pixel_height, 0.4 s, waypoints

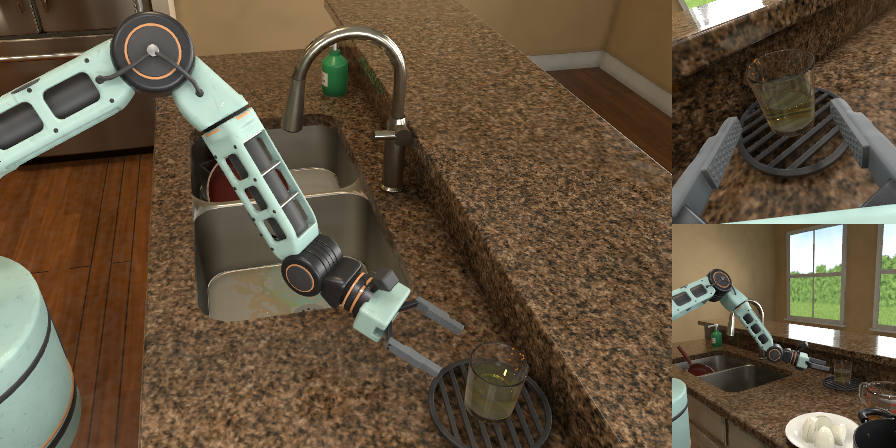R 162 668 594, 84 26 -48, -50 0 -87, 80. Camera 764, 1 60 80, 100 -1 0

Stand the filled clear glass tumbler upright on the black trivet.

R430329120500499500500
